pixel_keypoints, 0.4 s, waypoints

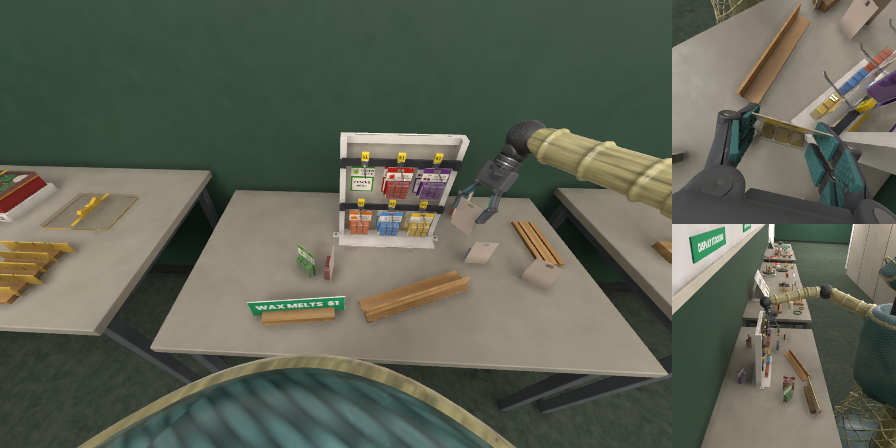R 404 -39 752, -39 80 45, -53 -59 60, 70. Base. Head 33 45. Camera 688, 0 -71 -71

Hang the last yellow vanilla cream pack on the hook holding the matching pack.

R663463404632522434621491443
